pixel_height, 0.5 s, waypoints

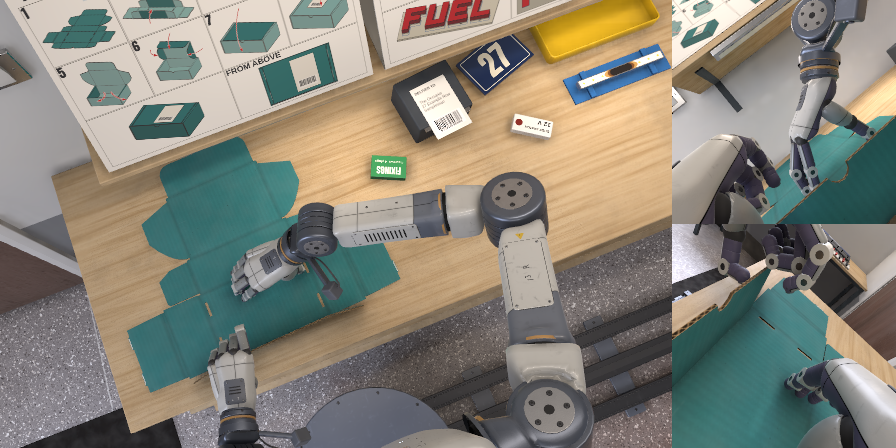R -140 1317 211, -4 100 0, -90 -3 -42, 96, tips 16 -13 122, 21 106 124, 4 106 125, -13 107 122, -28 104 102. L -180 1263 91, -9 80 60, 10 60 -79, 25, tips 17 -19 107, 17 -75 108, 6 -44 74, -10 -40 66, -22 -40 60. Base. Camera 1332, -1 97 24, 100 1 0

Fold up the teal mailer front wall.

R275281020499498496500t496506502i500500500m503498502r500500500l500500500 L233347099483532500499t499499500i500500500m500500500r500500500l501501500 B500499500
